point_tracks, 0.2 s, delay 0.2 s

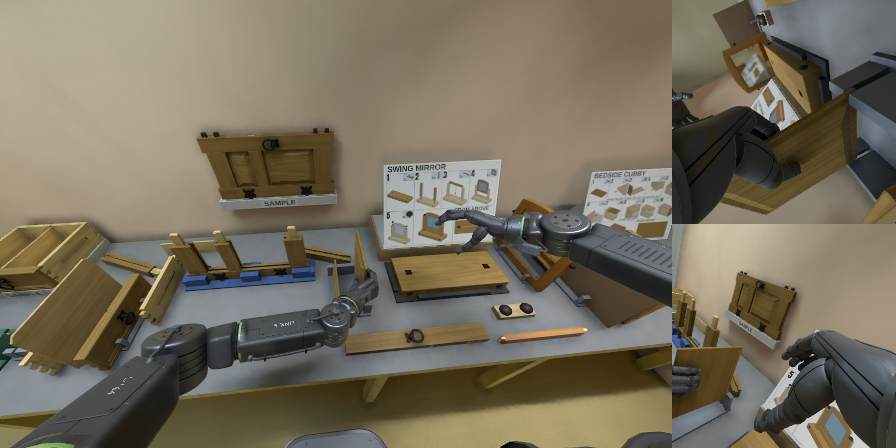R 286 31 564, -56 52 65, -46 -84 28, 71, tips 13 -2 105, 18 81 105, 3 81 105, -11 81 102, -23 80 90. L 77 160 667, -9 -39 92, -100 6 -7, 8, tips 14 -28 104, 19 -48 105, 3 -48 105, -11 -48 102, -23 -47 92. Base. Head -5 43. Camera 714, 0 -73 -68
0: (497.6, 208.3, 0.486)
1: (459.8, 251.0, 0.551)
2: (438.0, 220.0, 0.577)
3: (0.013, -0.002, 0.105)
4: (0.018, 0.081, 0.105)
5: (0.003, 0.081, 0.105)
6: (-0.011, 0.081, 0.102)
7: (-0.023, 0.080, 0.090)
10: (370.4, 306.0, 0.557)
11: (356.4, 277.1, 0.666)
12: (365.5, 276.3, 0.668)
13: (0.014, -0.028, 0.104)
14: (0.019, -0.048, 0.105)
15: (0.003, -0.048, 0.105)
16: (-0.011, -0.048, 0.102)
17: (-0.023, -0.047, 0.092)
base: (0.000, 0.000, 0.000)
head: (-0.091, 0.751)

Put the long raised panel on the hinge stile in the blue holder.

0: (497.9, 208.4, 0.486)
1: (460.1, 251.2, 0.550)
2: (438.2, 220.1, 0.576)
3: (0.012, -0.003, 0.105)
6: (-0.011, 0.082, 0.102)
7: (-0.024, 0.082, 0.089)
10: (368.4, 282.1, 0.494)
11: (352.8, 257.7, 0.606)
12: (360.0, 256.3, 0.608)
13: (0.015, -0.046, 0.096)
14: (0.017, -0.038, 0.101)
15: (0.004, -0.043, 0.102)
16: (-0.011, -0.046, 0.101)
17: (-0.022, -0.045, 0.091)
